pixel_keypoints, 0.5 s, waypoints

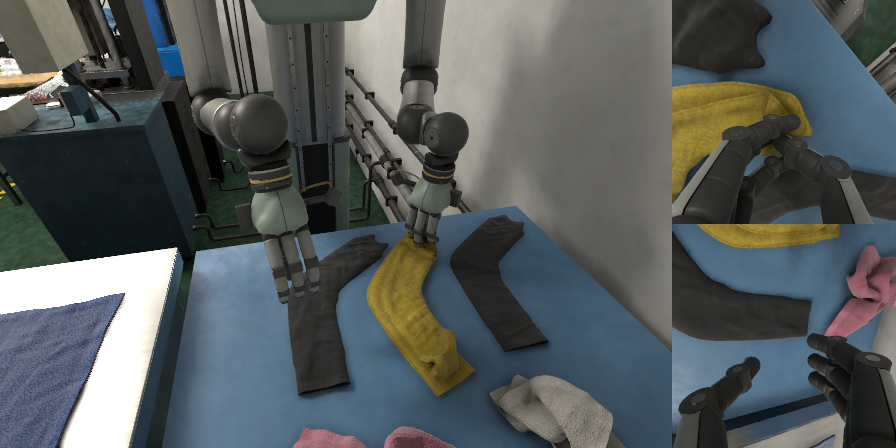R -66 85 533, 15 94 30, 32 24 -91, 50, tips 0 -35 145, 23 32 146, 0 33 147, -23 33 146. L 195 27 758, -2 81 59, 64 -45 63, 0, tips 0 -2 141, 23 6 141, 0 -16 150, -23 9 141. Base. Camera 1378, -2 -78 -62

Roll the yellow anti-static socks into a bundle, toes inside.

R441470500452567504461595496t500499500i500501500m500500500r500500500 L596446489588513493584520493t500485491i500501500m500524490r500500500 B500500500
